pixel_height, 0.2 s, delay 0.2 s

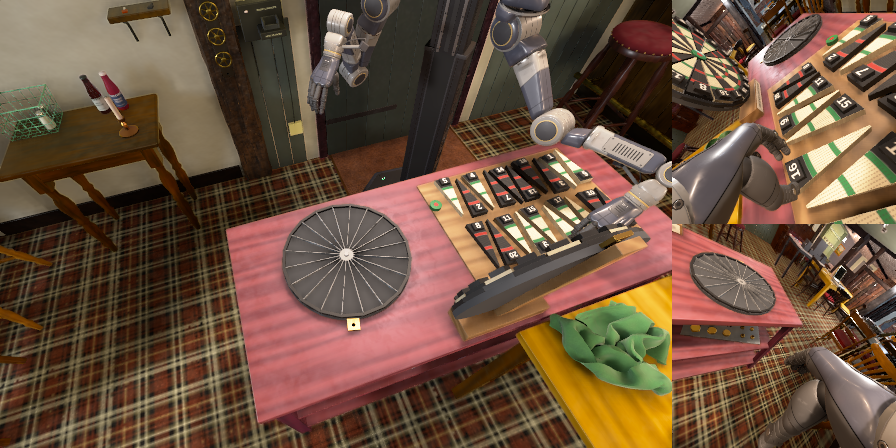R -44 702 1020, 0 100 0, -50 0 -86, 96, tips 15 -12 123, 21 106 124, 4 106 125, -13 107 122, -28 104 102. L 701 826 539, -1 100 0, 92 0 40, 40, tips 15 -19 125, 23 -74 126, 6 -74 126, -10 -40 66, -22 -39 60. Base. Camera 887, -2 82 58, 100 3 0

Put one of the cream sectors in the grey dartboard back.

R328100185500500500500 L581233051500501499499t500500500i500500500m501500500r500500501l500500500 B500500500
